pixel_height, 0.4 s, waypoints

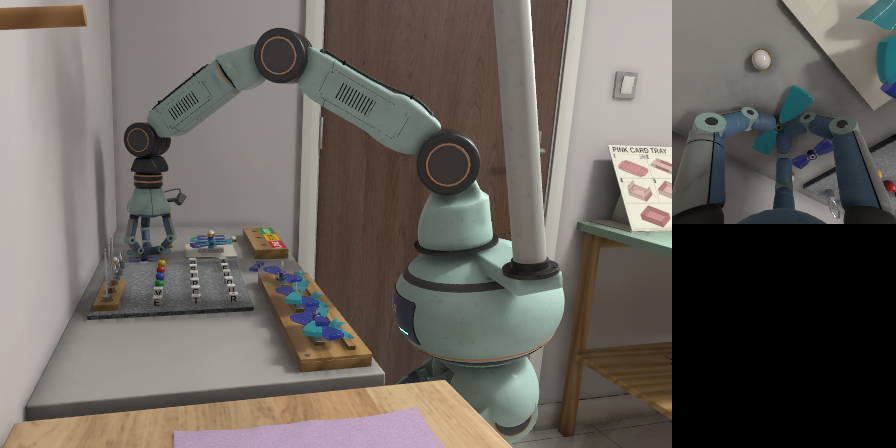R -400 314 1174, -1 100 0, 46 1 -89, 7, tips 0 -19 132, 7 5 132, -7 4 132. Base. Camera 314, 1 19 98, 100 -4 0

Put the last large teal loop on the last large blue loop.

R153225067500489499493t500502499i498498499m502499499 B500500500
